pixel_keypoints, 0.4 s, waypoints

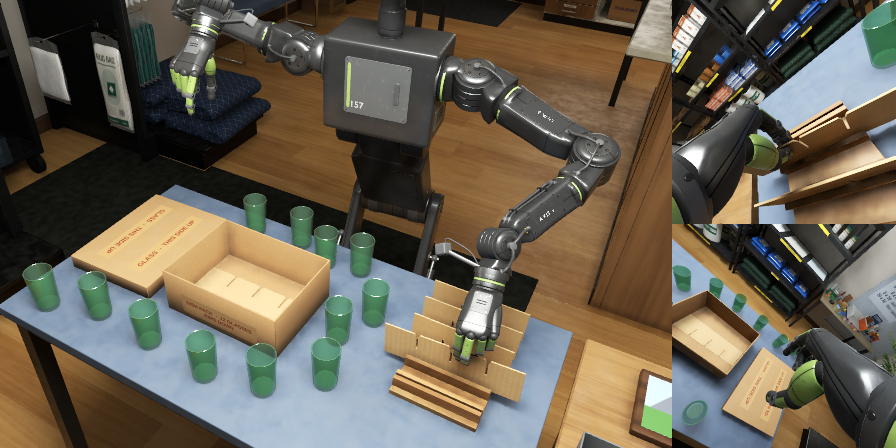R -297 -269 1317, -4 80 59, -38 54 -75, 43, tips 15 7 125, 16 86 126, 6 44 74, -10 40 66, -21 39 60. L 247 252 1156, -3 86 50, 41 -45 80, 0, tips 15 -39 124, 23 -52 125, 6 -54 125, -10 -43 56, -22 -42 51. Base. Camera 981, 3 -80 -60

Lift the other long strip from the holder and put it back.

R360237500t500500500i500500500m500500500r500500501l500500501 L638627503627693506625705503t502488495i498507497m500505498r500501500l501501500 B500500500
